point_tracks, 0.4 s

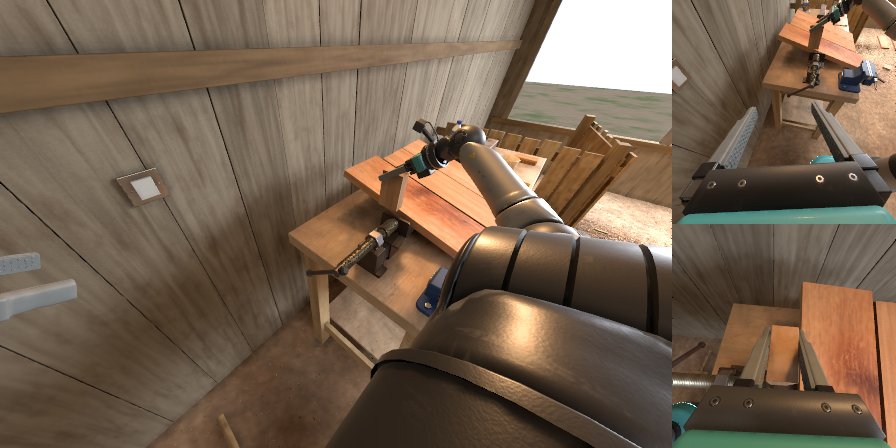R 153 -147 671, -57 13 81, 68 -47 56, 34. L -289 51 216, 42 -9 90, 89 22 -39, 80. Camera 569, 0 -77 -64
0: (421.6, 159.4, 0.574)
1: (381.0, 177.0, 0.656)
2: (391.0, 170.7, 0.686)
10: (-371.6, 350.9, 0.108)
11: (56.3, 293.9, 0.197)
12: (17.7, 260.8, 0.236)

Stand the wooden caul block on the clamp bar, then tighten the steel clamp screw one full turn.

0: (437.8, 162.4, 0.573)
1: (398.2, 177.6, 0.664)
2: (401.7, 175.2, 0.676)
10: (-372.6, 351.1, 0.107)
11: (56.1, 293.9, 0.196)
12: (17.4, 260.8, 0.235)
